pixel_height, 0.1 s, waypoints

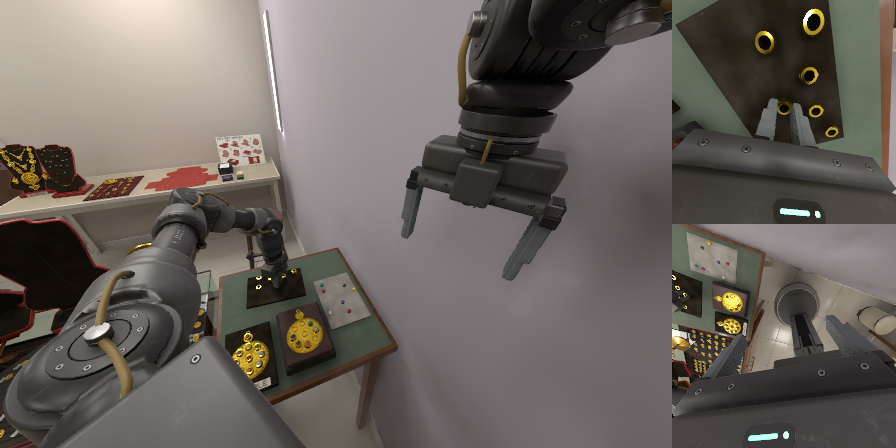R 147 179 215, 0 100 0, 78 0 -62, 110. L -228 688 603, 0 100 0, 29 0 96, 20. Base. Camera 717, 0 56 83, 100 0 0

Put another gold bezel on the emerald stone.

R454245538 L279279049500500499480 B500500499
